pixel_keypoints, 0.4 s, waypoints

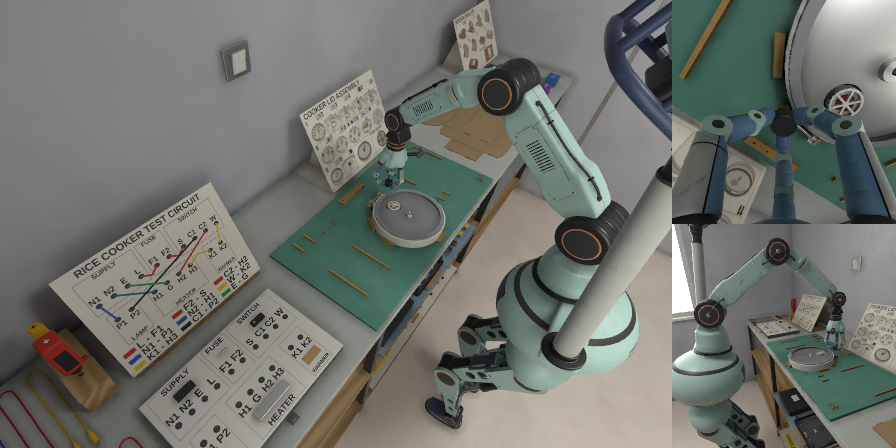R 180 -146 1332, -5 67 74, -38 68 -63, 22, tips 0 -19 146, 16 9 146, -16 9 146. Base. Camera 967, 4 -67 -74

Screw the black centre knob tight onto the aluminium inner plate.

R571417459564455459567463465t500510496i488493494m512493493 B500500500
